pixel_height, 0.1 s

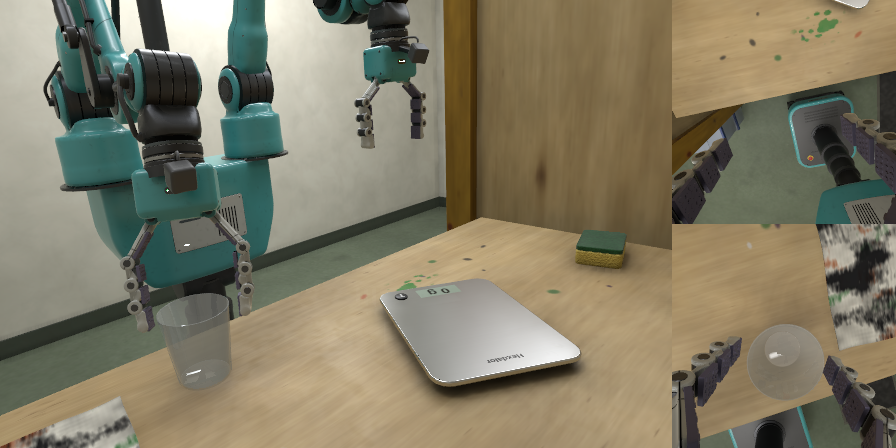R -175 221 449, 5 97 -25, -98 0 -19, 94. L 96 95 809, 0 100 0, -77 0 -64, 116. Camera 301, -2 28 96, 100 8 0

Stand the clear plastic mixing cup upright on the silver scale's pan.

R197328063500500500499 L393142206
